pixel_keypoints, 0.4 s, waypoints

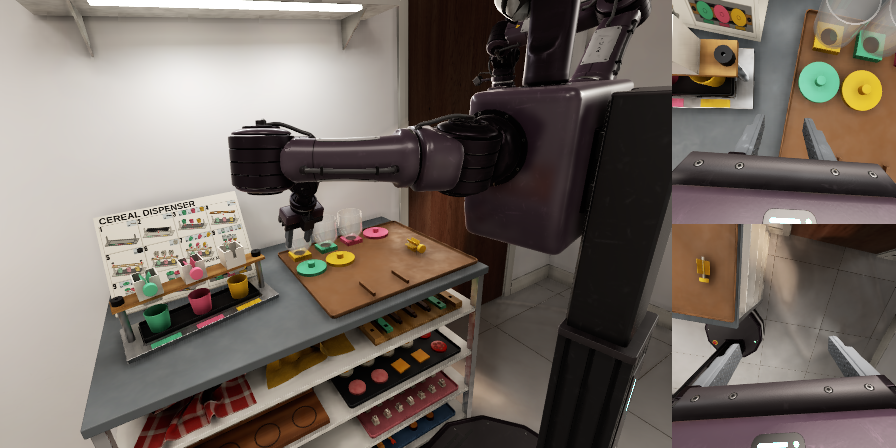R 550 -335 1140, 8 93 36, 73 -30 62, 110. L -108 46 958, -16 73 66, 83 -26 49, 48. Base. Camera 1355, -8 -93 -36

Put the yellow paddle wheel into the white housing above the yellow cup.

R664294500 L515471568517512561498521566 B500500500
